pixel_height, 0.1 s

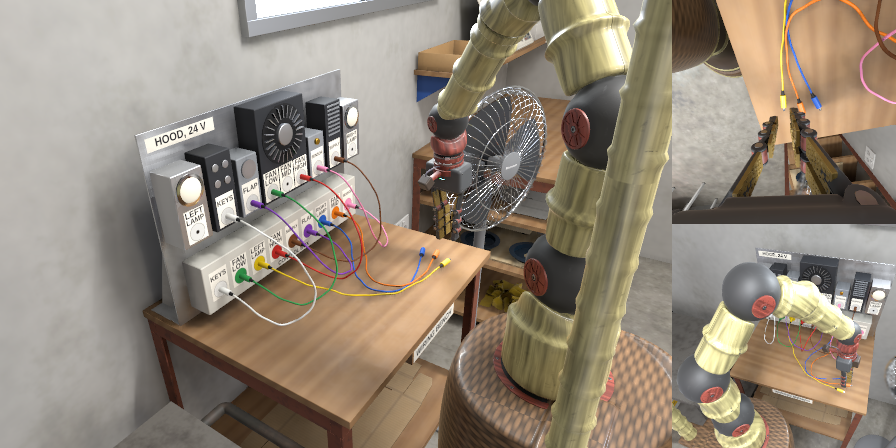R 242 586 1056, 8 99 8, -71 0 71, 19. Camera 679, -2 47 88, 100 4 0

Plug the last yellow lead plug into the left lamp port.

R445239071500500500500
